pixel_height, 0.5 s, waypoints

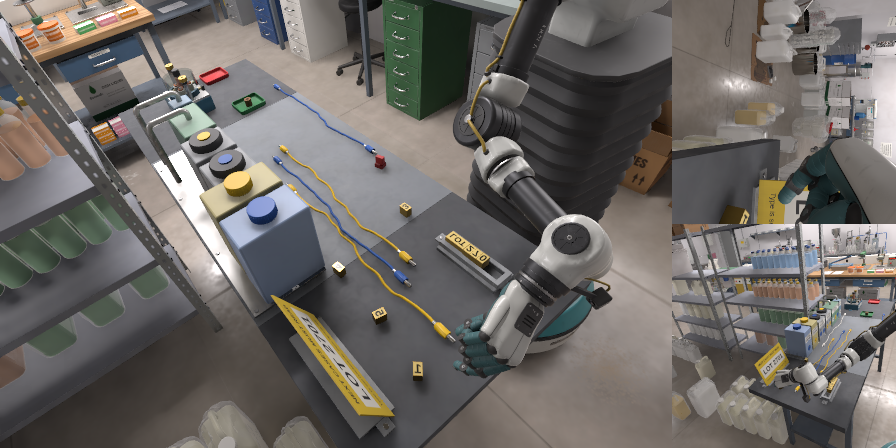R 118 593 253, -67 72 19, -26 0 -97, 24, tips 15 20 125, 15 74 126, 6 43 74, -10 40 66, -22 39 60. Base. Camera 685, -10 74 67, 99 14 0

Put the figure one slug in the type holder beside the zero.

R427357061499482495501t500500500i500501500m500500500r500500500l500500500 B500500500
